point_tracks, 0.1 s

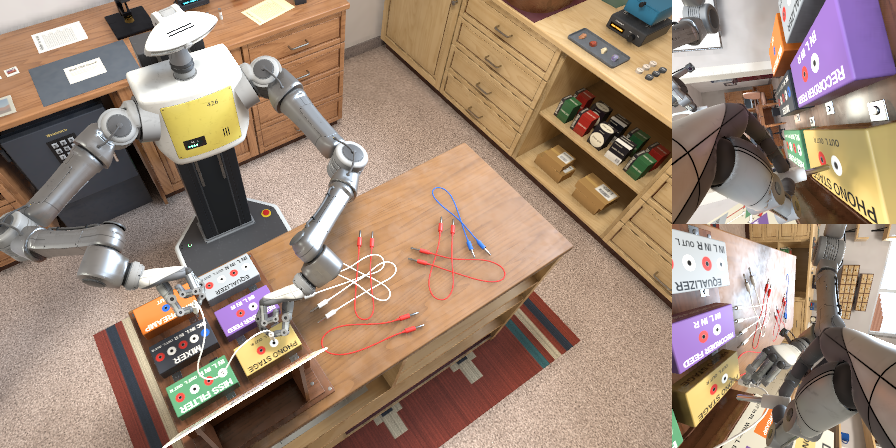R -336 200 1126, 56 81 18, 71 -58 40, 2, tips 17 37 122, 19 62 124, 7 48 69, -11 46 61. L -167 289 1217, -16 99 -1, 99 15 -6, 0, tips 18 -40 122, 19 -62 123, 7 -48 68, -11 -46 60. Base. Camera 1288, 2 -55 -83
0: (164.0, 266.8, 1.105)
1: (191.3, 309.4, 1.122)
2: (199.0, 303.5, 1.131)
3: (0.017, 0.037, 0.122)
4: (0.019, 0.062, 0.124)
5: (0.007, 0.048, 0.069)
6: (-0.011, 0.046, 0.061)
10: (278.0, 288.5, 1.218)
11: (274.6, 334.9, 1.216)
12: (267.0, 333.6, 1.217)
13: (0.018, -0.040, 0.122)
14: (0.019, -0.062, 0.123)
15: (0.007, -0.048, 0.068)
16: (-0.011, -0.046, 0.060)
base: (0.000, 0.000, 0.000)

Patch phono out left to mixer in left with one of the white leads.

0: (164.0, 266.7, 1.105)
1: (191.6, 309.1, 1.122)
2: (198.7, 303.6, 1.130)
3: (0.017, 0.042, 0.121)
4: (0.020, 0.057, 0.122)
5: (0.007, 0.048, 0.068)
10: (279.3, 288.8, 1.228)
11: (275.1, 335.2, 1.222)
12: (267.6, 333.8, 1.223)
13: (0.018, -0.051, 0.118)
14: (0.021, -0.053, 0.119)
